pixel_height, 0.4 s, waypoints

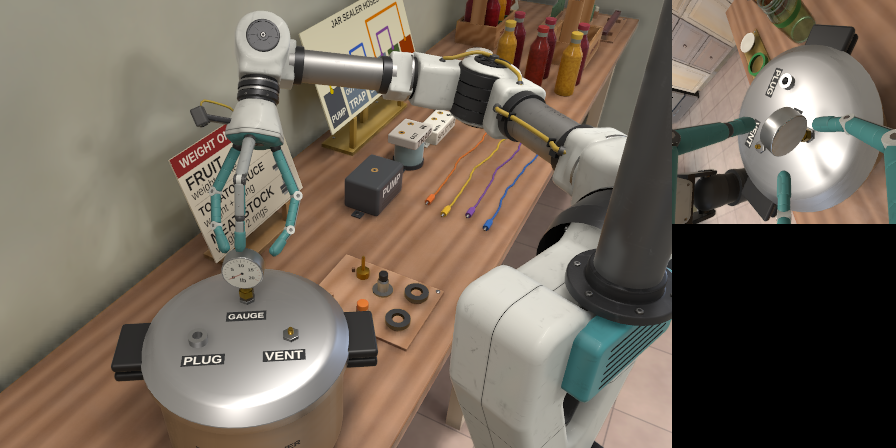R -126 534 650, -6 72 -69, 6 69 72, 67, tips 0 -40 200, 35 20 199, -35 20 200. Camera 822, 0 61 79, 100 0 0

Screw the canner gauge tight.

R246248293561501494499i500500500m500501500
